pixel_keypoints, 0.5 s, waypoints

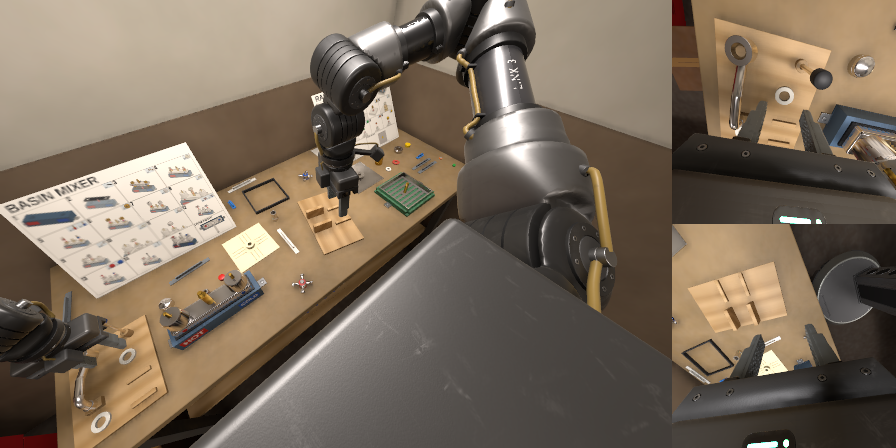R 3 -54 561, 0 61 79, 41 72 -55, 57. L -509 284 494, 0 61 79, 77 -50 39, 47. Base. Camera 644, 0 -61 -79

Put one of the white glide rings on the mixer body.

R500408501 L245681612305680589274710594 B500500500
